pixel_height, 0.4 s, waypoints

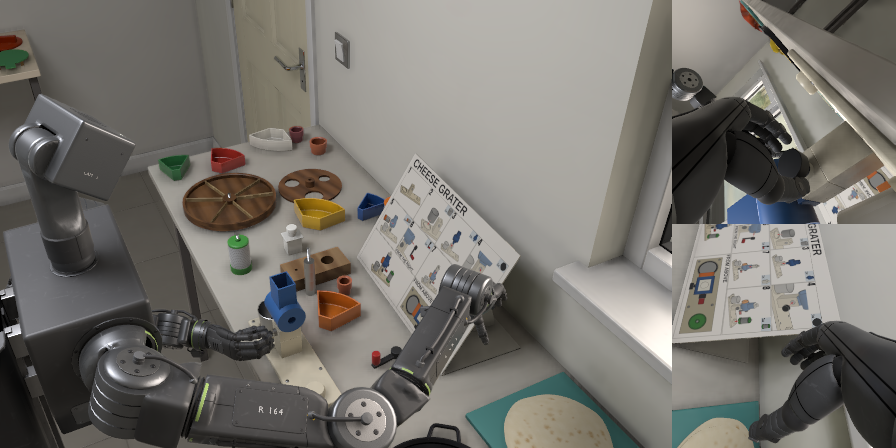R 257 920 957, 33 94 0, 19 -7 98, 72, tips 13 -3 105, 18 82 105, 3 81 105, -10 82 102, -24 82 89. L -172 1073 1077, 90 0 43, -43 3 90, 38, tips 13 -14 105, 18 -64 105, 3 -64 105, -10 -64 102, -23 -66 92. Base. Camera 1151, -1 59 81, 100 2 0

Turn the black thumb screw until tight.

R485320231500501500499t500500500i500499500m500500500r500500500l500500500 L267336100466499483490t500499499i500500500m500500500r500500500l500500500 B500500500
